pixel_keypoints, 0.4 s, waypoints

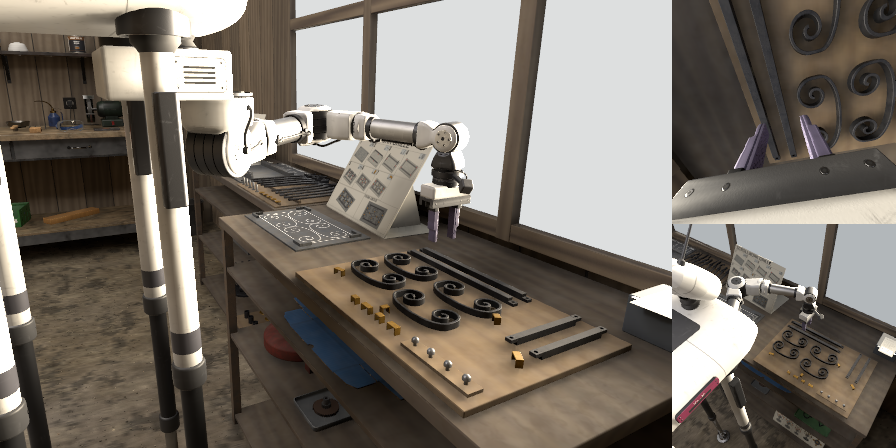R 247 24 1119, -1 96 29, -88 13 -46, 45. Base. Camera 434, 1 -96 -28

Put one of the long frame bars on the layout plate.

R622482479624554476610559484 B500500500
